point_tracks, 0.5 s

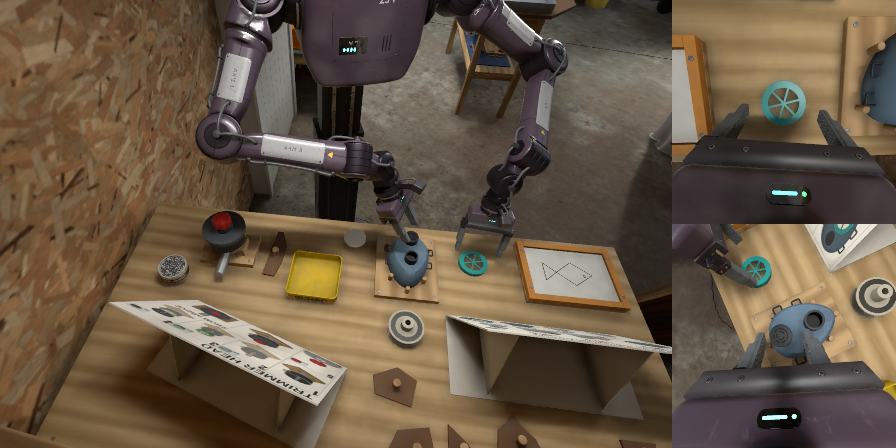R 191 14 985, 46 71 53, -45 70 -54, 52. L 390 68 1034, -9 83 55, -98 -18 10, 100. Base. Camera 902, 3 -62 -78
0: (390.7, 193.7, 0.921)
1: (413.1, 218.5, 1.005)
2: (403.4, 238.3, 0.965)
10: (491.6, 210.6, 0.968)
11: (455.4, 243.8, 1.040)
12: (500.0, 251.9, 1.028)
base: (0.000, 0.000, 0.000)

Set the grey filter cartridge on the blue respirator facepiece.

0: (367.9, 190.5, 0.846)
1: (395.5, 216.2, 0.933)
2: (373.7, 240.4, 0.901)
10: (491.6, 210.7, 0.968)
11: (455.4, 243.9, 1.040)
12: (500.0, 252.0, 1.028)
